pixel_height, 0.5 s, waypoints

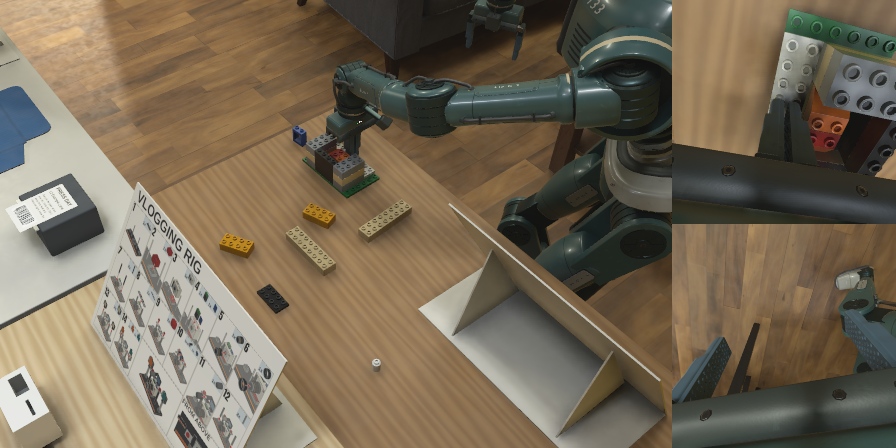R 387 1061 1581, 0 100 1, 89 0 -45, 110. L 31 1112 1246, 0 100 1, -78 1 -63, 3. Base. Camera 1144, 0 73 68, 100 0 0

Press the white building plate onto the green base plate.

R491047083500500500500 L351162004500500500503 B500500500
